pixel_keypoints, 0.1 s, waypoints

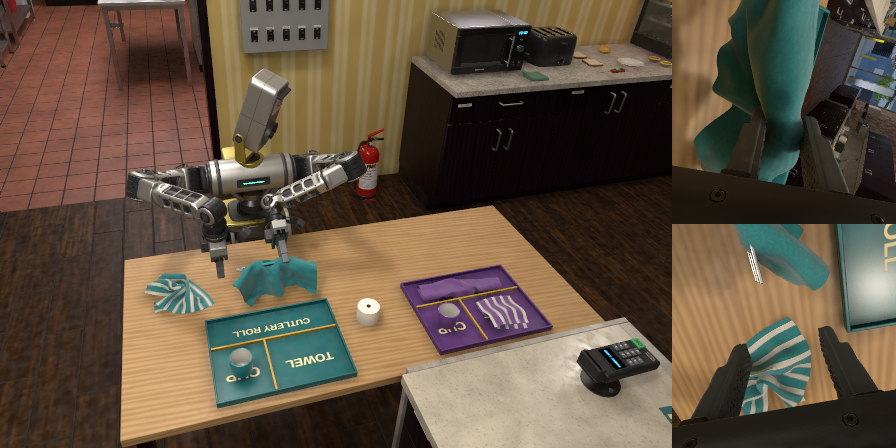R -345 126 1550, -6 77 64, 29 62 -72, 56. L -160 118 1639, 25 87 -42, 17 -46 -87, 27. Base. Camera 1178, 4 -81 -58

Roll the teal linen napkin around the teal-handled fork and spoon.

R380516500382548500385575500 L441506502449549500448558494
